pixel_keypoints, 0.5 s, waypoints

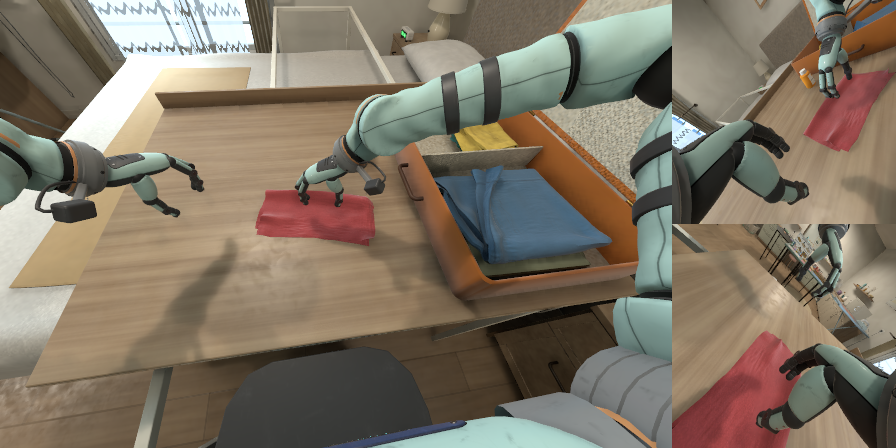R -31 -49 475, -1 56 83, -99 -12 7, 54, tips 13 6 105, 18 73 106, 3 73 106. L -260 -45 387, 14 51 85, -40 81 -43, 44, tips 12 -11 105, 18 -67 105, 4 -68 105. Base. Head -9 46. Camera 430, 3 -55 -83

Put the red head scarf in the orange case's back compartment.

R479423608498482592463478581t500500500i500500500m500500500 L284374500338480503361442497t500500500i500500500m500500500 B500500500
